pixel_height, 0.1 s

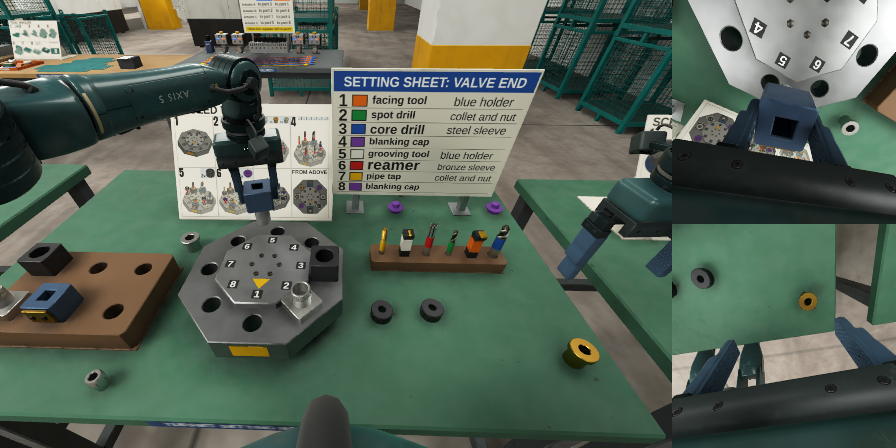R 360 282 248, 0 100 0, 100 0 3, 110. L -153 322 473, 0 100 -1, -97 0 -24, 52. Base. Head -2 40. Camera 506, 0 65 76, 100 0 0

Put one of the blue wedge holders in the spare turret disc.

R615266225500500500500 L268193181501526500490 B500500500
